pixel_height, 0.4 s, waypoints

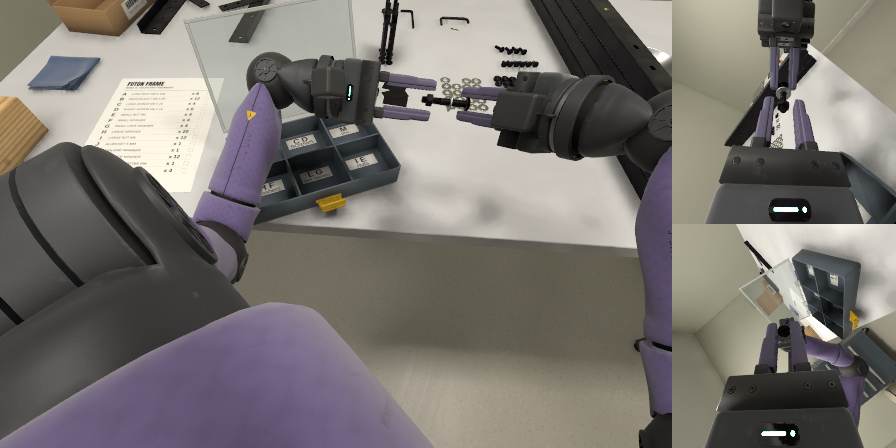R 154 238 309, -53 43 73, -10 82 -56, 14. L 99 241 322, 98 1 -18, -10 86 -50, 22. Camera 404, 0 85 53, 100 0 0

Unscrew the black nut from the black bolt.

R470104165500500500486 L420099163500500500487
